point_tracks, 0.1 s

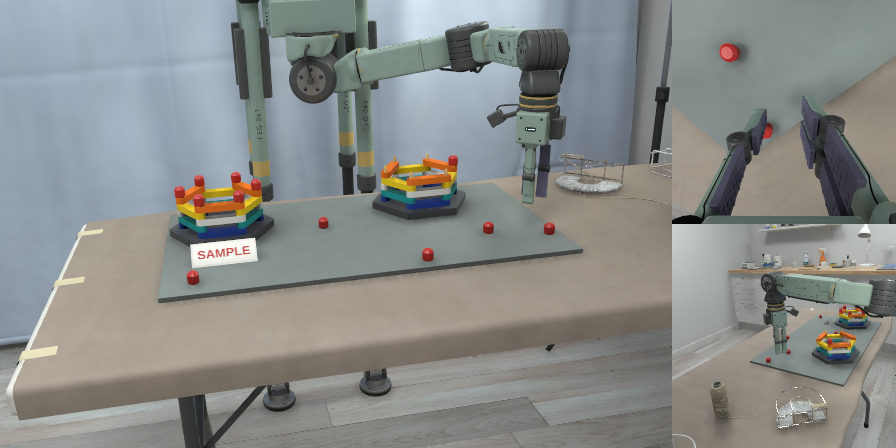R 352 -61 1220, 4 93 36, 48 -33 81, 34. Base. Camera 470, -4 -93 -36
0: (535.4, 123.3, 1.176)
1: (526.9, 193.3, 1.198)
2: (534.3, 184.5, 1.241)
base: (0.000, 0.000, 0.000)

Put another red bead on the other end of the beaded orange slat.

0: (551.0, 137.1, 1.154)
1: (543.6, 208.4, 1.174)
2: (549.1, 198.7, 1.219)
